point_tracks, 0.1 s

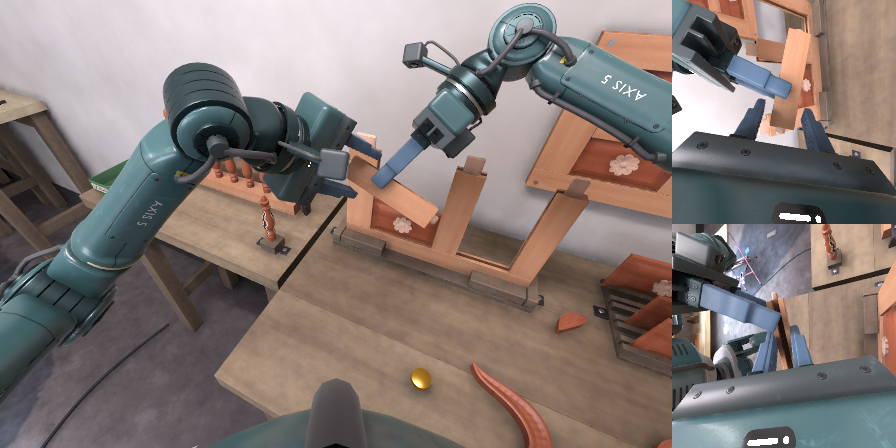R 65 -65 404, -67 66 35, 23 -26 94, 19. L 31 -71 400, 66 10 74, -50 79 34, 51. Base. Head 0 42. Camera 500, 0 -74 -67
0: (452.9, 106.5, 0.362)
1: (381.1, 177.5, 0.386)
2: (383.3, 174.2, 0.422)
10: (289.6, 145.1, 0.311)
11: (344.6, 192.8, 0.412)
12: (372.3, 148.0, 0.388)
base: (0.000, 0.000, 0.000)
head: (0.000, 0.733)

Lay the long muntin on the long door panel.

0: (453.2, 106.2, 0.362)
1: (381.8, 176.3, 0.394)
2: (383.0, 174.7, 0.413)
10: (272.8, 139.3, 0.296)
11: (334.1, 190.3, 0.397)
12: (362.3, 143.5, 0.373)
head: (0.001, 0.731)
